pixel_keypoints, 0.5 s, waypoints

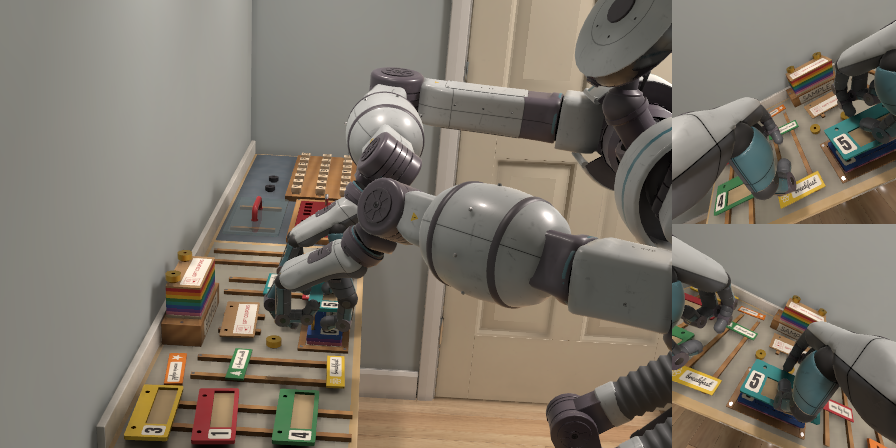R -34 118 1433, -3 98 19, -100 -4 5, 7, tips 24 39 134, 26 75 135, 9 56 79. L -40 161 1293, -4 88 48, 100 6 -2, 17, tips 24 -32 133, 25 -84 136, 9 -54 93. Base. Camera 681, 4 -94 -35

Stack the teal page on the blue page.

R480504501484607502472606501t501508497i501494497m500500501 L475556500487657500460655500t500500500i500500500m500500500 B500500500
